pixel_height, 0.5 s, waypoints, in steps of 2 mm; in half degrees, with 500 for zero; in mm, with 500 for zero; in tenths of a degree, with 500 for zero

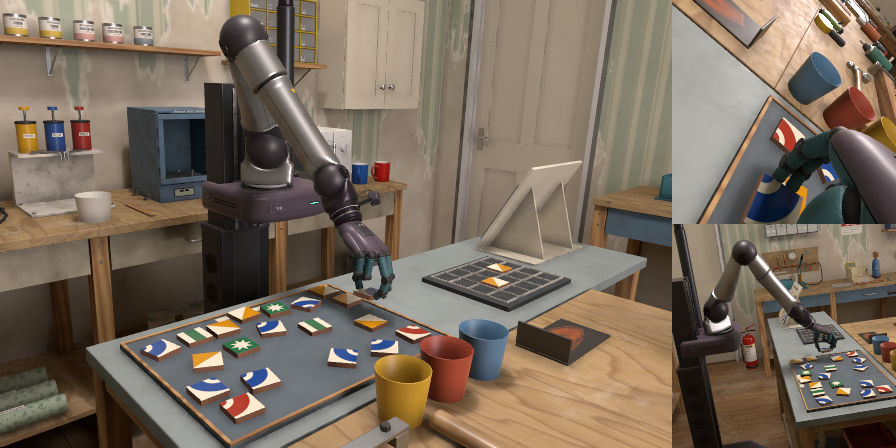R 79 389 1020, -1 100 -8, 65 -5 -76, 43, tips 15 18 125, 24 75 125, 7 75 125, -10 42 56, -22 42 51. Base. Camera 1311, 1 24 97, 100 -3 0

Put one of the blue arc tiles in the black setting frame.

R428265461492498502485t500511499i499495499m500495499r500500500l501499500
